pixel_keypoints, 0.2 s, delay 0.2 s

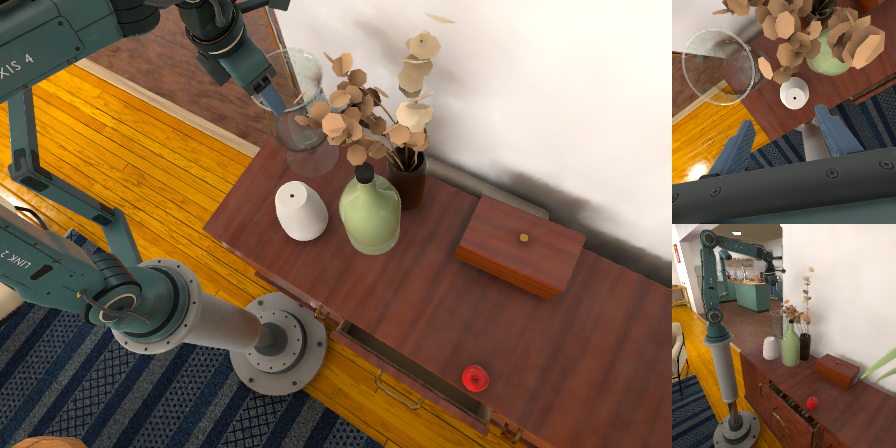R -110 -201 627, 23 24 94, 61 72 -33, 69. Camera 964, -13 -34 -93

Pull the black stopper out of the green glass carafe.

R403361527432369515466410524
